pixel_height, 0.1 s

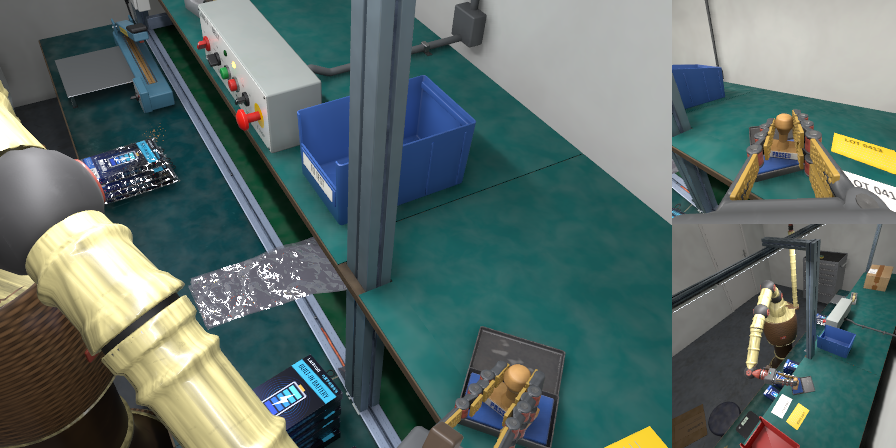R 192 618 367, 63 14 76, 77 -11 -63, 27. Camera 1044, 0 71 71, 100 0 0

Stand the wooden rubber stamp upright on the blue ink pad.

R511387424500500500488
